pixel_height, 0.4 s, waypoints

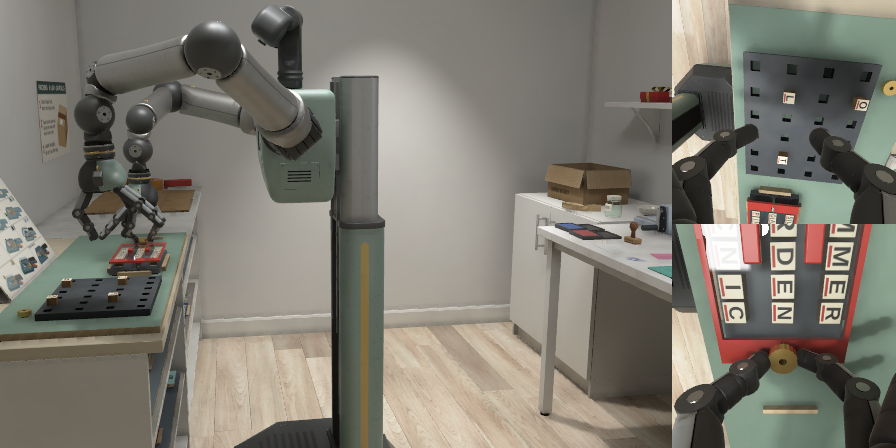R -523 380 1824, 0 100 0, -97 0 -23, 19, tips 0 -20 144, 23 102 130, 0 17 147, -23 102 129. L -460 274 1368, 6 100 0, -98 6 -16, 43, tips 0 31 145, 23 -103 129, 0 -30 146, -23 -102 129. Base. Camera 454, 0 19 98, 100 0 0

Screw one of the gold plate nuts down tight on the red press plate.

R142235074500466500503t500498500i500500500m500502500r500499500 L108230180500500500501t500500500i500500500m500500500r500500500 B500500500
